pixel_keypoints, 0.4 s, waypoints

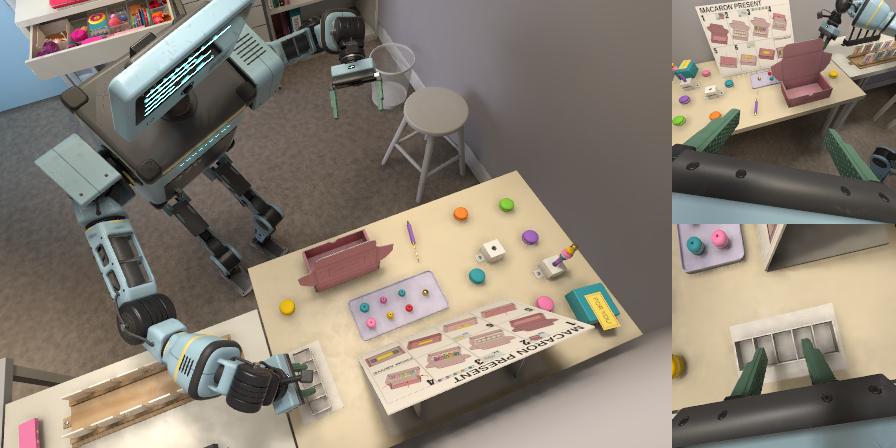R -71 367 904, 45 28 85, 38 80 -46, 46. L 58 -301 1016, 11 99 3, -95 10 28, 110. Base. Camera 1752, -6 -48 -87

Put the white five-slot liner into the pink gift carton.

R444737534 L516262500 B500500500
